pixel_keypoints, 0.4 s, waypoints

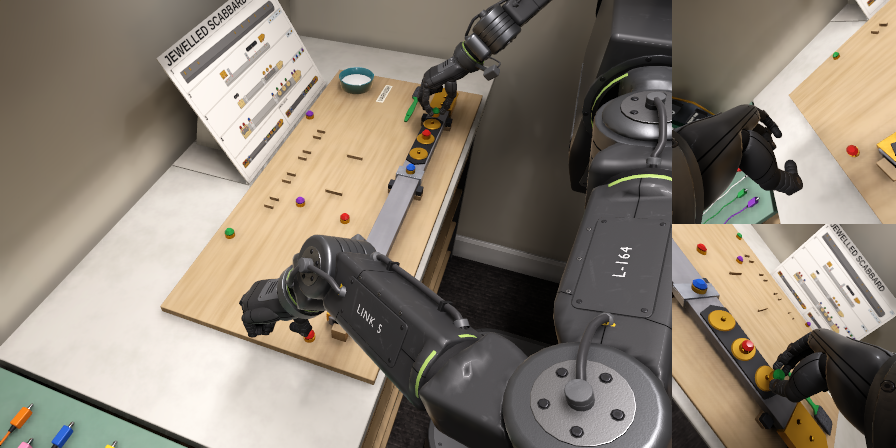R 213 -245 1148, 3 69 73, -99 -6 9, 11, tips 13 25 104, 20 49 105, 6 50 105, -8 36 47, -18 35 43. L -79 139 729, 3 70 71, 93 24 -27, 22, tips 14 -15 90, 13 -64 91, 5 -36 62, -8 -34 55, -17 -33 50. Base. Camera 744, -3 -70 -71

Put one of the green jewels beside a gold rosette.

R601266504599339508590338507t501514496i499493498m499493497r500500500l500500500 L431566500t500500500i500500501m500500500l500500499 B500500500
